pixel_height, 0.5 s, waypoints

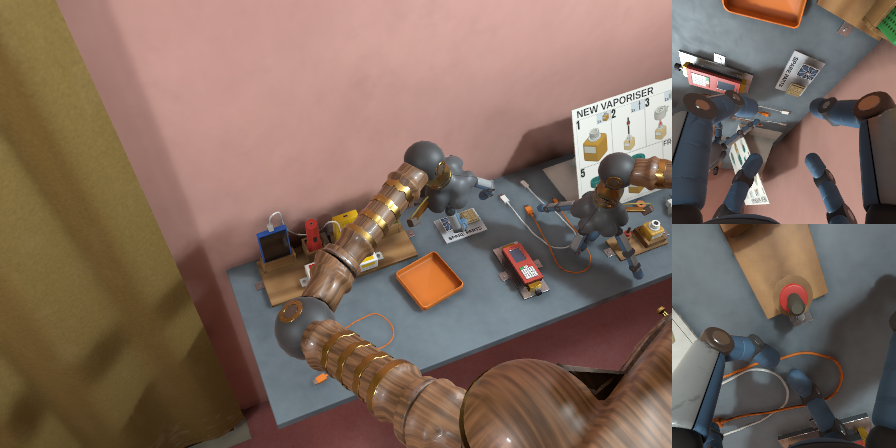R 564 1410 976, 0 100 0, -75 0 -66, 19, tips 0 -20 163, 146 0 158, 0 19 163, -146 0 158. L 221 1216 981, 36 87 34, -93 36 8, 90, tips 0 55 179, 54 0 179, 0 -55 178, -54 0 179. Base. Camera 1425, -5 80 60, 100 6 0

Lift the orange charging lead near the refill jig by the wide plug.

R584247000500500500501t500500500i501500500m500500500r499500499 L458199209500500500499t500500500i499500500m500501500r500500500 B500500500
